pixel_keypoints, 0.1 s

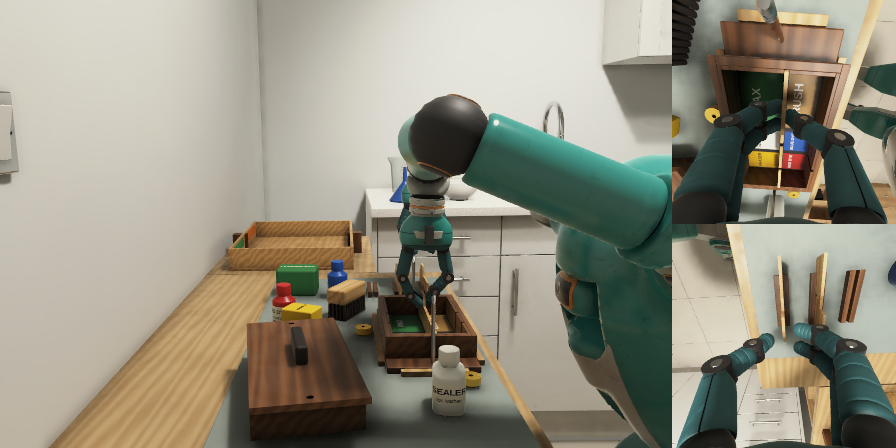R 186 48 1275, 2 99 16, -100 1 2, 21, tips 0 -19 146, 12 18 147, -12 18 146. L 152 128 1029, -1 99 17, 100 2 -1, 0, tips 0 7 145, 12 -8 146, -12 -8 146. Base. Camera 1197, -2 -99 -17

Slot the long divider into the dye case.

R585449500593532500577532500t500500499i500500500m500500500 L588510500591611500580611500t500481489i500516492m500515492 B500500500
